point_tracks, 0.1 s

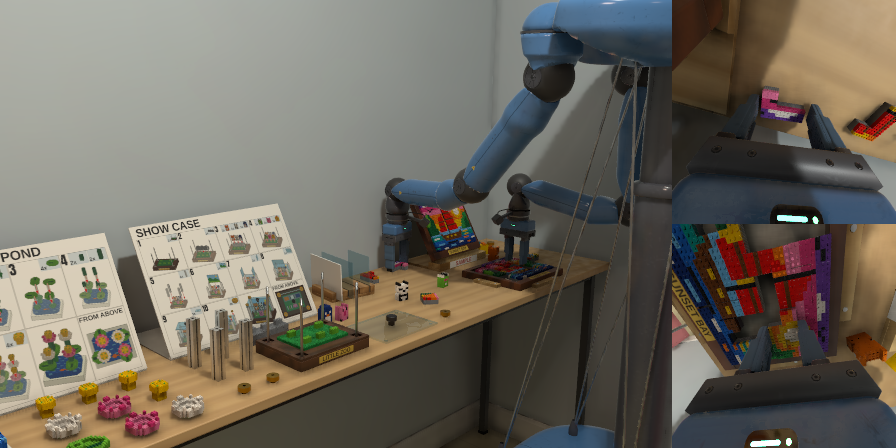R 546 105 2193, 0 98 20, -69 -15 71, 39. L 187 116 2212, 1 98 21, -60 17 -78, 68. Base. Camera 603, 0 -98 -21
0: (517.0, 219.0, 2.168)
1: (523.5, 259.5, 2.172)
2: (506.7, 256.0, 2.213)
10: (396.4, 222.7, 2.186)
11: (388.2, 264.2, 2.177)
12: (403.6, 258.0, 2.246)
base: (0.000, 0.000, 0.000)

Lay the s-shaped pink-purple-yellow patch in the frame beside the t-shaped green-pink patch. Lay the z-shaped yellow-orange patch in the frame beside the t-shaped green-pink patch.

0: (517.0, 218.8, 2.168)
1: (525.5, 259.8, 2.167)
2: (504.7, 255.5, 2.218)
10: (396.4, 222.7, 2.186)
11: (389.7, 263.5, 2.184)
12: (402.1, 258.5, 2.239)
